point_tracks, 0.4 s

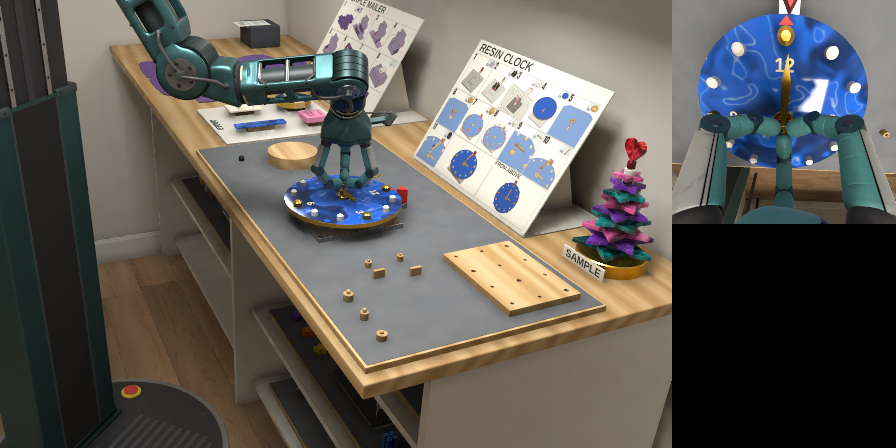R 15 -69 1378, -3 89 45, -3 45 -89, 9, tips 0 -14 136, 11 6 136, -11 6 137. Base. Camera 1467, 4 -89 -45
0: (345.5, 123.8, 1.323)
1: (343.2, 182.4, 1.391)
2: (342.8, 188.8, 1.365)
3: (0.000, -0.014, 0.136)
4: (0.011, 0.006, 0.136)
5: (-0.011, 0.006, 0.137)
base: (0.000, 0.000, 0.000)

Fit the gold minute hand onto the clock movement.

0: (345.7, 125.8, 1.324)
1: (343.4, 185.3, 1.387)
2: (343.2, 189.7, 1.369)
3: (0.000, -0.005, 0.130)
4: (0.003, -0.001, 0.128)
5: (-0.003, -0.004, 0.129)
